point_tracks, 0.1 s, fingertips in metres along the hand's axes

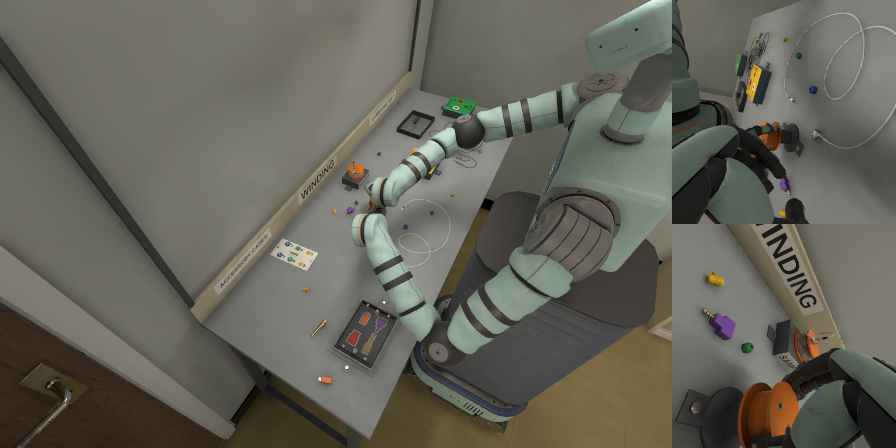R 137 -77 1161, 34 39 86, -50 -70 52, 36, tips 13 15 104, 18 64 105, 4 65 105. L 83 32 1012, -32 41 85, -55 65 -52, 13, tips 14 -21 91, 15 -57 92, 5 -36 62. Base. Camera 906, -3 -64 -77
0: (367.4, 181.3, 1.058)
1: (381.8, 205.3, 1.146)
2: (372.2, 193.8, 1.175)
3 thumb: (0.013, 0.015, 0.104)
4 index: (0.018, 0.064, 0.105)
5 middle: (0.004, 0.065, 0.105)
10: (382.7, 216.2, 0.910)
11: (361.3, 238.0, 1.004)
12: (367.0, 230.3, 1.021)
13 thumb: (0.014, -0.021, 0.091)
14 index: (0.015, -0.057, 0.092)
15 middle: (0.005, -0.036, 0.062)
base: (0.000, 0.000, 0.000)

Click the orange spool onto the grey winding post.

0: (368.0, 184.3, 1.060)
1: (380.9, 205.4, 1.154)
2: (373.6, 196.8, 1.174)
3 thumb: (0.016, 0.046, 0.094)
4 index: (0.017, 0.041, 0.099)
5 middle: (0.004, 0.054, 0.102)
10: (382.3, 215.3, 0.909)
11: (361.0, 237.4, 1.003)
12: (366.8, 229.5, 1.020)
15 middle: (0.005, -0.037, 0.062)
